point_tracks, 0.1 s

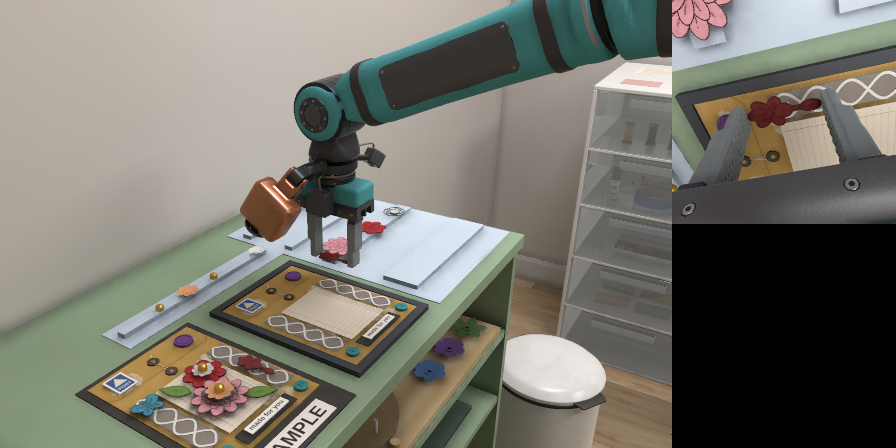R -2 44 970, 1 91 42, 83 22 -51, 57. Camera 494, -2 -91 -42
0: (332.5, 177.6, 0.920)
1: (313.4, 245.5, 0.990)
2: (355.1, 258.0, 0.950)

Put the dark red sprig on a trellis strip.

0: (352.5, 192.6, 0.893)
1: (333.2, 262.0, 0.961)
2: (373.6, 274.4, 0.924)
